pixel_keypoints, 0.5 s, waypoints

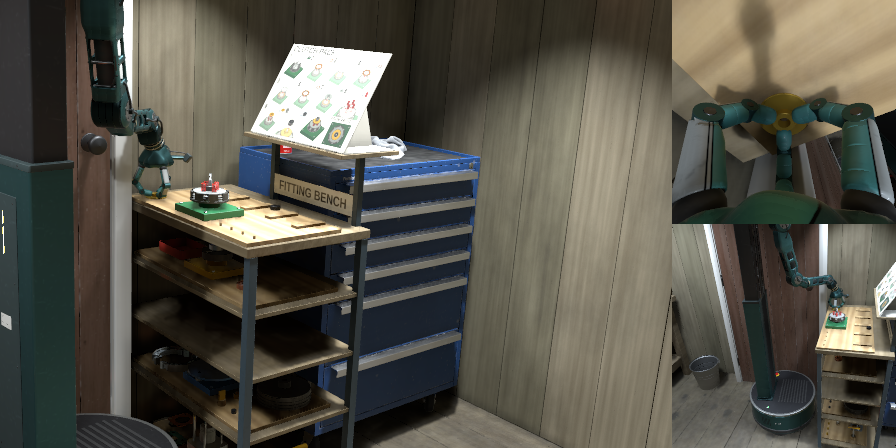R -532 -80 2463, -6 97 24, -33 21 -92, 20, tips 0 -19 135, 16 9 136, -15 9 136. Base. Camera 1395, 6 -97 -24

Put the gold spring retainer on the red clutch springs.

R356358446359421442352422450t500508495i487493492m513493491 B500500500
